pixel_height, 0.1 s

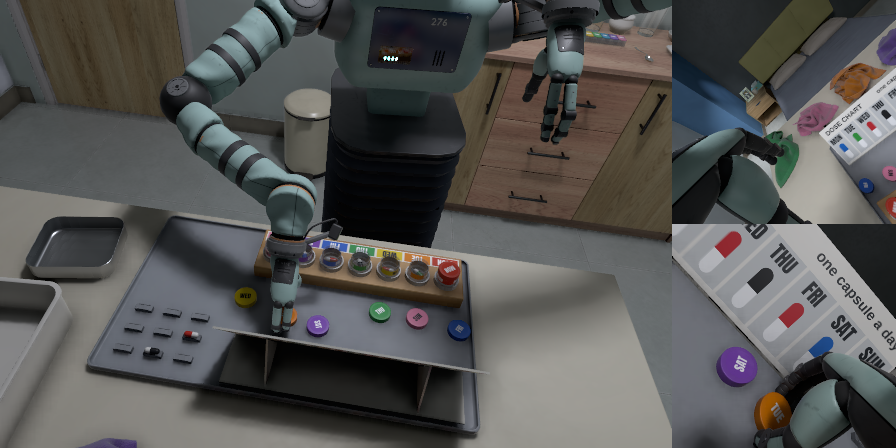R -35 702 482, 0 100 0, -14 0 -99, 36, tips 13 15 105, 17 64 105, 4 63 105. L 302 330 569, 0 100 0, 0 0 100, 81, tips 13 10 103, 18 -89 104, 3 -90 105. Base. Camera 721, 5 70 71, 100 -7 0

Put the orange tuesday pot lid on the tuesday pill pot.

R286313017500500500483t501513498i500492499m500495499 L538113391 B500500500
